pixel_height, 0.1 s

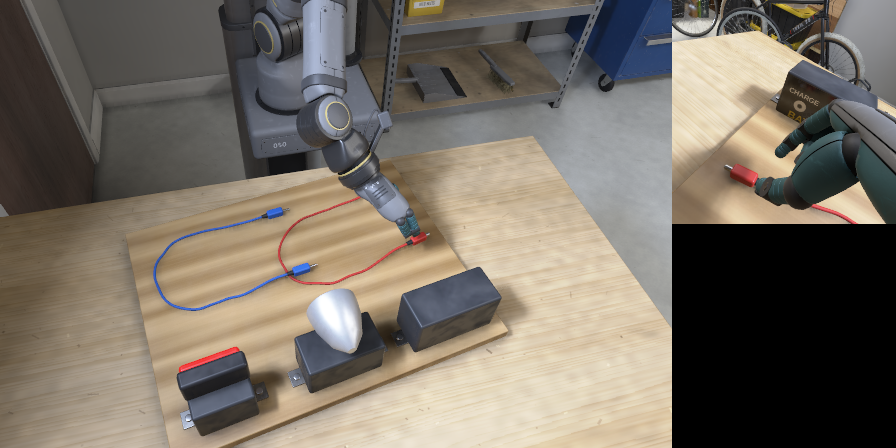R 125 644 542, 40 89 21, 45 0 -89, 14, tips 13 21 105, 13 58 105, 5 37 62. Base. Camera 718, 1 77 64, 100 -2 0

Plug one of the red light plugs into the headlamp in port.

R410224069500499500499t500499500i500499500m500500499 B500500500
